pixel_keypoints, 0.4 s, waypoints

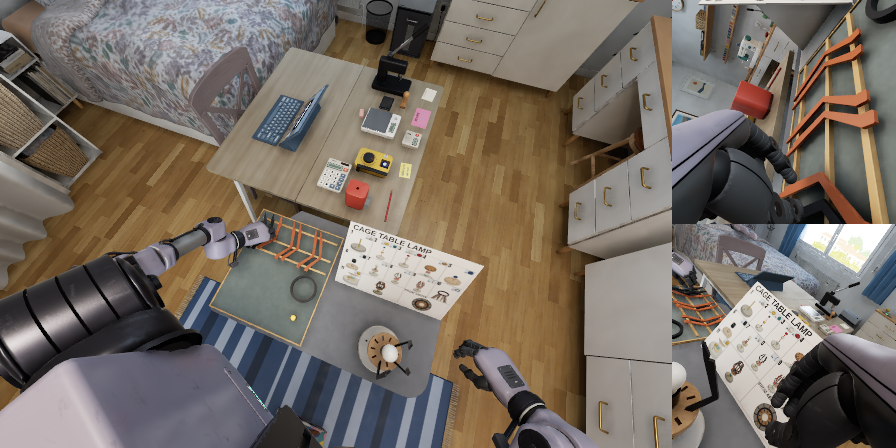R 307 335 613, -18 33 93, -14 -94 31, 13, tips 15 33 124, 22 61 126, 5 61 125, -11 40 66, -27 38 60. L -273 39 1015, 8 -11 99, -96 25 11, 5, tips 15 -32 125, 22 -61 125, 5 -43 75, -11 -40 66, -27 -38 60. Base. Head 44 67. Camera 1008, 0 -39 -92

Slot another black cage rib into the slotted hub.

R663719500626717498621691502t500500500i500500499m500500500r500500500l500500500 L420517540431511534435511535t500498500i500501500m500500500r500500500l500500500 B500500500
